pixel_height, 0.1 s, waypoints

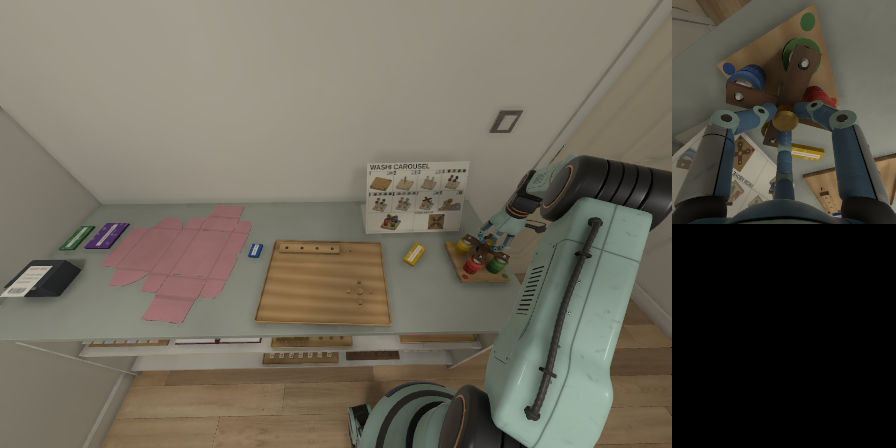R 551 635 491, -1 100 0, -82 -1 -57, 23, tips 0 -18 146, 17 11 145, -17 11 146. Base. Head -8 48. Camera 766, 0 74 67, 100 0 0

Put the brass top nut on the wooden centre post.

R490241132500501499486t499514494i483490490m517487491 B500500500 E504500
